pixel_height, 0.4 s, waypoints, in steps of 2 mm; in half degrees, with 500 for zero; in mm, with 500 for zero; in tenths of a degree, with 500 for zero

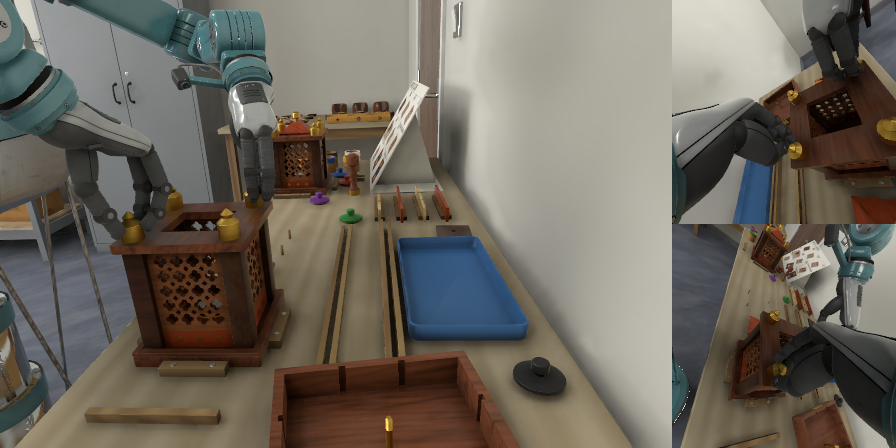R -239 153 462, 0 100 1, 58 -1 81, 15, tips 12 32 124, 24 63 125, 6 62 125. L -110 151 560, 1 100 -2, -36 2 93, 0, tips 9 -51 118, 24 -54 125, 7 -58 126. Base. Camera 1153, -2 34 94, 100 5 0

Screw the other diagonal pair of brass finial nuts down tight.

R127220501500501500504t500497500i500502500m499501500 L256189500502500502532t503529506i502482500m500488499 B500500500
